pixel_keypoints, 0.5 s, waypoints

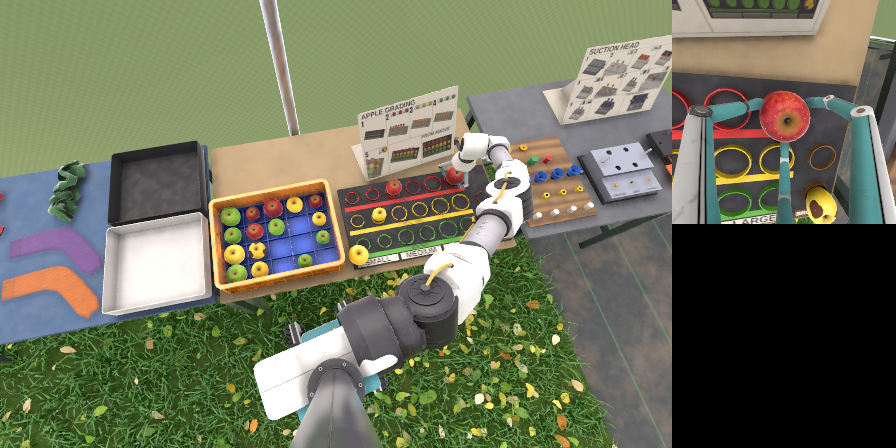R 500 -201 1359, 15 21 97, 96 20 -19, 68, tips 0 -40 198, 36 21 199, -34 21 199. Base. Camera 1252, -1 -36 -93

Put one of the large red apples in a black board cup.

R623411501605425502629431500t500496500i503502500m497502500 B500499500
